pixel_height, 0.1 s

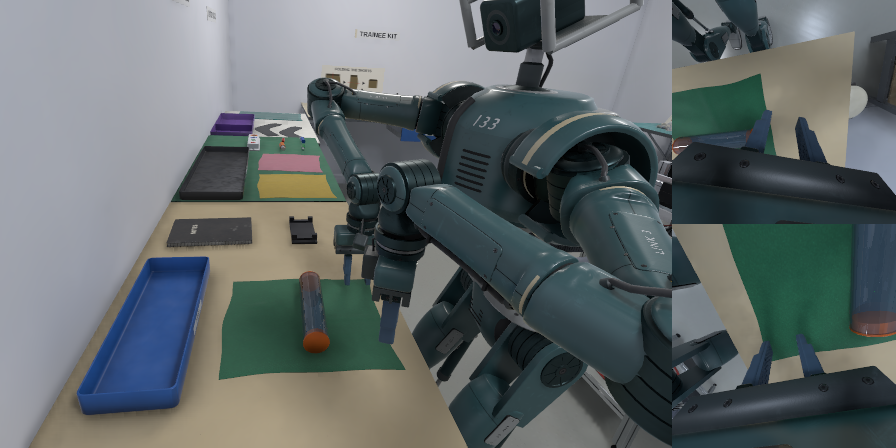R 76 470 758, 0 100 1, -99 0 -12, 34. L 98 362 465, 0 100 1, -25 1 -97, 34. Base. Camera 493, 2 41 91, 100 -6 0

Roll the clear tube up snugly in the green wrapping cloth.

R356277024 L388323125500481500500 B500500500
